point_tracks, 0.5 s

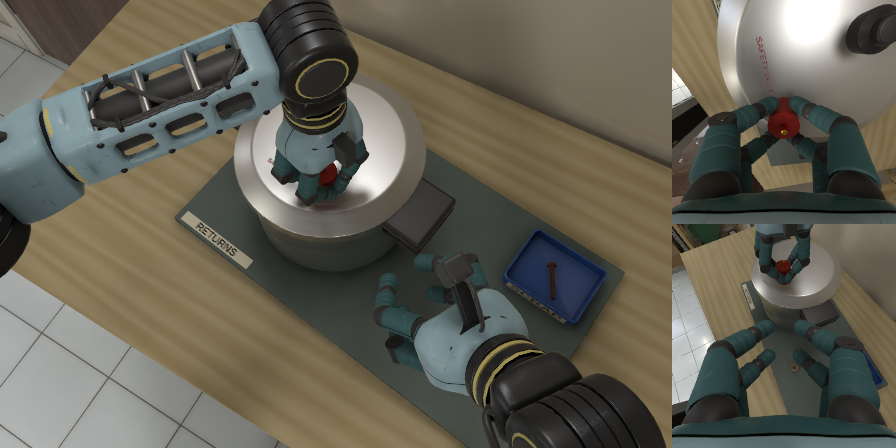R 73 61 552, -34 -32 89, 87 -47 16, 20, tips 19 -18 131, 19 18 131, -19 18 131, -19 -18 131. L -13 -53 679, 5 40 92, 75 -62 23, 9, tips 19 13 129, 19 -13 130, -19 -7 129, -19 4 130. Base. Camera 807, -5 -40 -92
0: (486.8, 356.7, 0.445)
1: (395.5, 299.9, 0.548)
2: (432.0, 279.1, 0.555)
3: (0.019, -0.018, 0.131)
4: (0.019, 0.018, 0.131)
5: (-0.019, 0.018, 0.131)
6: (-0.019, -0.018, 0.131)
10: (315.6, 116.9, 0.569)
11: (333.3, 168.2, 0.683)
12: (313.9, 183.9, 0.676)
13: (0.019, 0.013, 0.129)
14: (0.019, -0.013, 0.130)
15: (-0.019, -0.007, 0.129)
16: (-0.019, 0.004, 0.130)
base: (0.000, 0.000, 0.000)

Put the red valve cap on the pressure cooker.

0: (486.5, 356.6, 0.445)
1: (395.4, 299.8, 0.548)
2: (431.8, 279.1, 0.555)
10: (314.7, 116.6, 0.569)
11: (330.0, 171.1, 0.681)
12: (315.7, 180.6, 0.677)
13: (0.018, 0.010, 0.128)
14: (0.020, -0.006, 0.127)
15: (-0.019, -0.003, 0.127)
16: (-0.018, -0.003, 0.126)
